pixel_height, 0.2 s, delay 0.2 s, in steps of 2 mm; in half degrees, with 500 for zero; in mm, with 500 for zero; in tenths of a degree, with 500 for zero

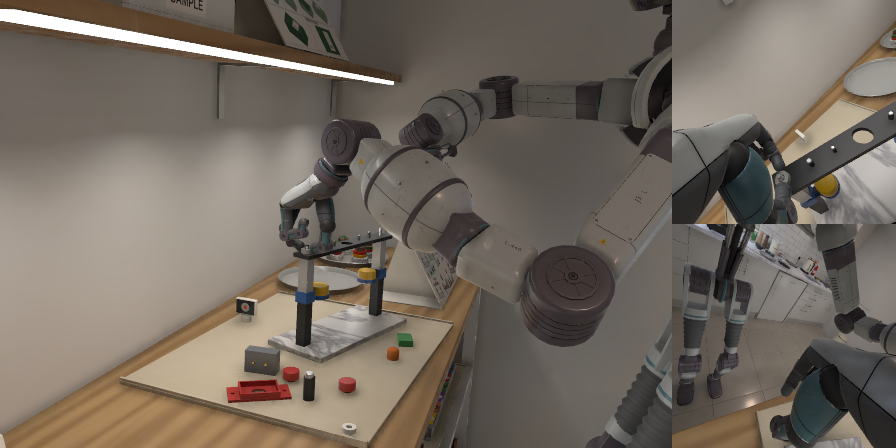R 281 296 1468, 0 100 0, 45 0 -89, 17, tips 22 32 153, 23 84 154, 9 54 92. L -45 298 1214, 2 100 -1, 81 -2 -59, 9, tips 24 -36 133, 27 -76 135, 9 -54 84. Base. Camera 1327, 1 19 98, 100 -5 0

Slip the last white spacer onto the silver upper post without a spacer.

R448232516500500500499t500500500i500501500m500500500 L306246522500500500510t500505501i499491499m500500507 B500500500
